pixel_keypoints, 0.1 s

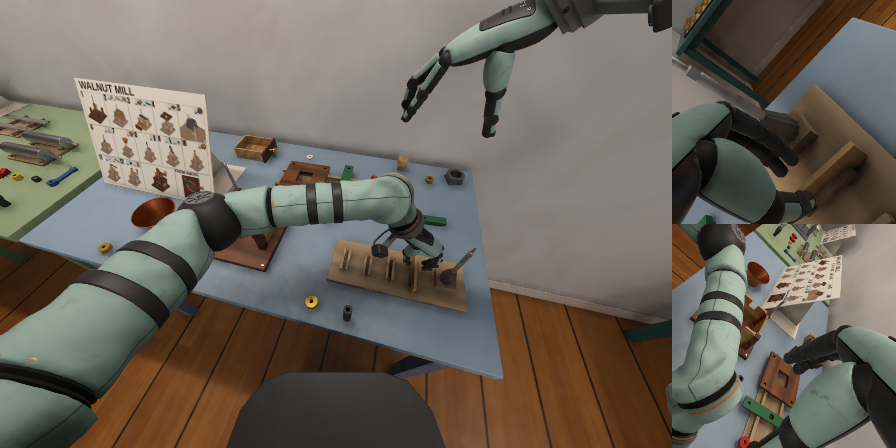R 140 -131 284, 0 60 80, -91 -33 25, 81, tips 13 -10 103, 18 89 104, 3 90 105. L 181 89 500, 0 60 80, -98 -18 13, 23, tips 13 -22 104, 18 -57 105, 4 -57 105. Base. Head 0 43. Camera 518, 0 -60 -80

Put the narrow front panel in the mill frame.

R665142500t500500500i500500500m500500500 L602515498573557500592562499t500500500i500500500m500500500 B500500500
